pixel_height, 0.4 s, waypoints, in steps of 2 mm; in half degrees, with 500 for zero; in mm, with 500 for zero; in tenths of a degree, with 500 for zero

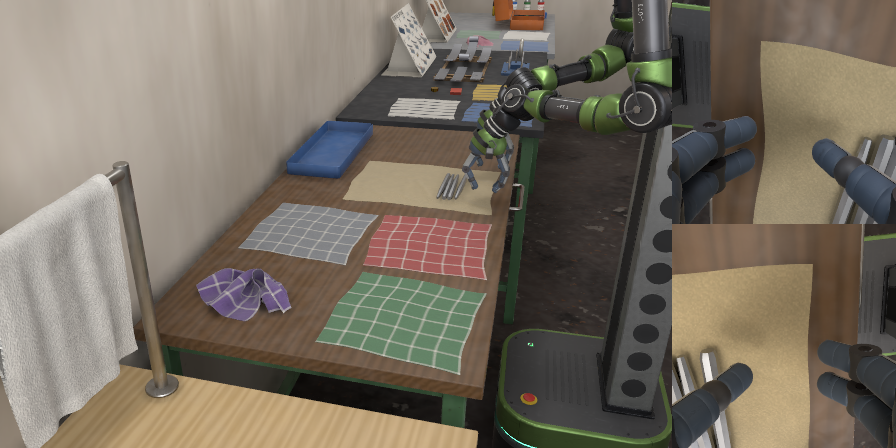R 424 687 1751, 0 100 0, 96 0 -29, 41, tips 0 -29 145, 12 30 146, -12 29 146. L 375 686 1585, 0 100 0, -96 0 26, 36, tips 0 27 145, 12 -26 147, -12 -26 147. Base. Camera 1585, -1 45 89, 100 3 0

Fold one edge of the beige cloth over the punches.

R490161449500500500485t500506499i500495499m500495499 L485183449500503500501t500500500i500500500m500500500 B500500500
